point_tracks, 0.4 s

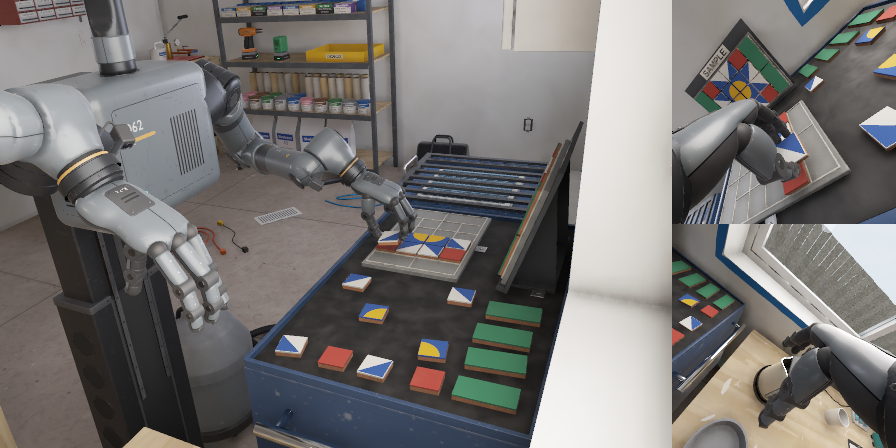R -180 78 637, 7 90 42, 89 13 -43, 96, tips 17 -13 122, 29 106 123, 6 107 125, -18 107 121. L 117 18 1215, 26 88 39, -87 4 49, 40, tips 17 -16 124, 26 -73 125, 6 -72 125, -13 -42 57. Base. Camera 597, -7 -90 -42
0: (150.0, 192.6, 0.587)
1: (133.0, 283.9, 0.662)
2: (214.3, 303.5, 0.613)
3: (0.017, -0.013, 0.122)
4: (0.029, 0.106, 0.123)
5: (0.006, 0.107, 0.125)
6: (-0.018, 0.107, 0.121)
10: (377.2, 179.5, 1.168)
11: (377.5, 231.9, 1.230)
12: (403.6, 231.0, 1.201)
13: (0.017, -0.016, 0.124)
14: (0.026, -0.073, 0.125)
15: (0.006, -0.072, 0.125)
16: (-0.013, -0.042, 0.057)
base: (0.000, 0.000, 0.000)

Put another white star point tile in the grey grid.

0: (149.9, 192.7, 0.587)
1: (132.9, 284.0, 0.662)
2: (214.2, 303.6, 0.612)
10: (378.4, 172.4, 1.232)
11: (385.1, 222.3, 1.289)
12: (403.5, 220.6, 1.265)
13: (0.018, -0.026, 0.123)
14: (0.026, -0.067, 0.124)
15: (0.006, -0.068, 0.124)
16: (-0.013, -0.041, 0.058)
